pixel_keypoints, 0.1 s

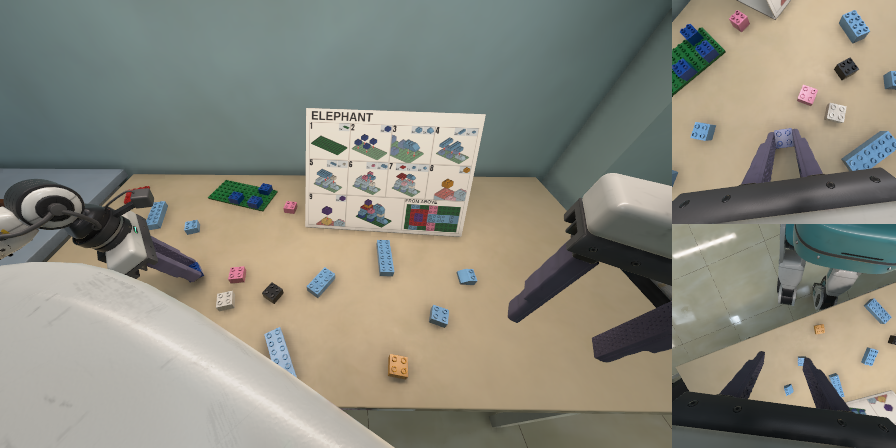R 244 111 266, 0 69 73, -87 -37 34, 70. L -326 101 548, 27 50 82, 60 58 -55, 30. Base. Head 30 47. Camera 502, 0 -69 -73

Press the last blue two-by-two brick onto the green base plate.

R831557500 L306518500357558516355549485 B500500500
